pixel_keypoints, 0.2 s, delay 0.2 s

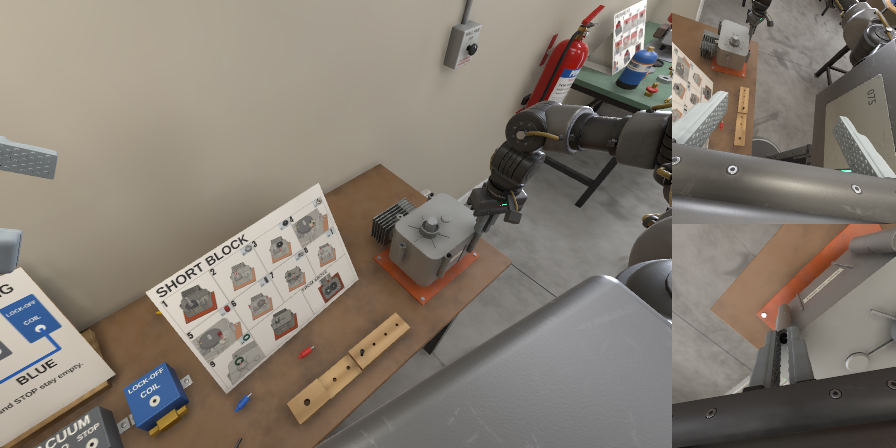R 363 8 821, 0 64 76, -99 12 -10, 9. L -192 -17 198, 78 16 60, 47 48 -74, 110. Base. Camera 805, 0 -64 -77

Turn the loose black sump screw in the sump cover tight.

R662453499653510488635498511 L048357499 B500500500
